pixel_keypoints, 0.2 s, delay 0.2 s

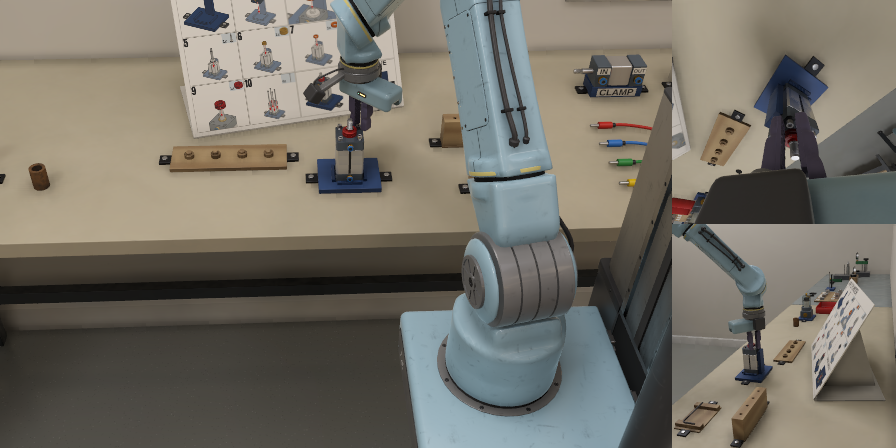R 37 -180 1413, 0 75 66, 76 43 -49, 12. Camera 901, 1 -75 -66

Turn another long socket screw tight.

R522251499515341496526345503
